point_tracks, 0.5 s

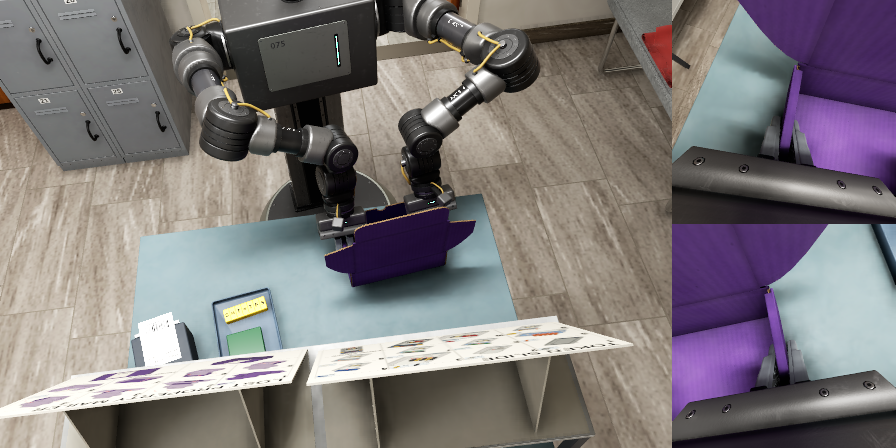R 25 83 1447, 12 90 42, -98 19 -12, 12. L 240 34 1459, 24 87 43, -97 26 1, 12. Base. Camera 1279, -8 -55 -83
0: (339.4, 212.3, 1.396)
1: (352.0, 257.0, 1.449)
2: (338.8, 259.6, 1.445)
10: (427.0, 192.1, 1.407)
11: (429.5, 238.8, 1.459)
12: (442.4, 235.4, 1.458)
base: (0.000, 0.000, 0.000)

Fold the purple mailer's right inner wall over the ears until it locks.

0: (348.9, 233.3, 1.372)
1: (361.0, 278.6, 1.422)
2: (349.2, 281.4, 1.417)
10: (433.9, 208.3, 1.389)
11: (440.2, 254.6, 1.439)
12: (451.4, 250.8, 1.439)
